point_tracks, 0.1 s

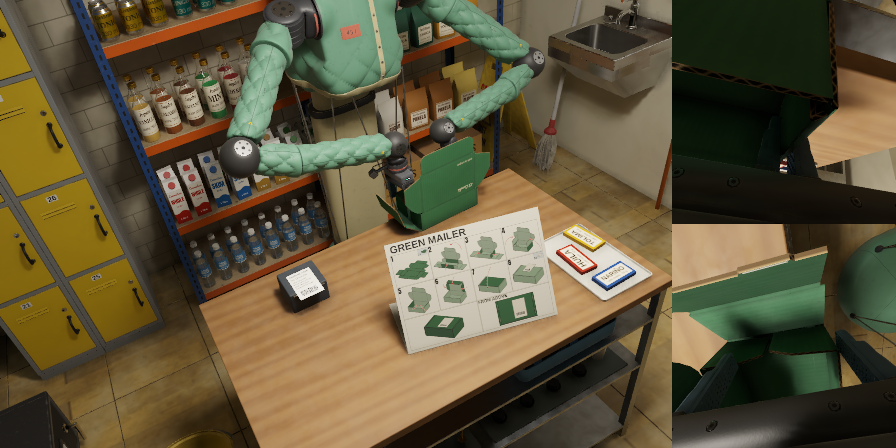R 225 -80 1960, 20 82 54, -46 -41 79, 108. L 449 -129 2008, 41 91 4, 87 -40 29, 8. Base. Camera 2058, -15 -77 -62
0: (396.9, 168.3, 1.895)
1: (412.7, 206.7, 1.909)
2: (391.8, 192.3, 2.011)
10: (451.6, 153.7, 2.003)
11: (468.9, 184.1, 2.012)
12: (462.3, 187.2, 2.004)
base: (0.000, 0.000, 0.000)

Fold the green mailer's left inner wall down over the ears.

0: (397.0, 168.6, 1.896)
1: (412.7, 207.1, 1.910)
2: (391.7, 192.5, 2.011)
10: (451.5, 154.0, 2.004)
11: (467.8, 184.9, 2.011)
12: (463.1, 187.1, 2.005)
